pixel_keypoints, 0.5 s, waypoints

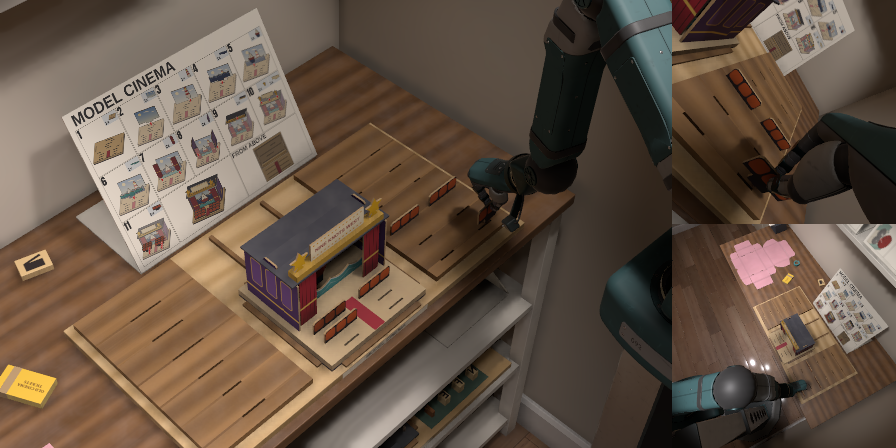R 266 -36 1805, 16 48 86, -69 -56 45, 0, tips 15 41 125, 17 55 126, 7 45 63. Base. Camera 1380, 0 -69 -73

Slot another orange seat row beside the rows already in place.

R651412500658472500649462500t501508497i501492498m500500500 B569500500
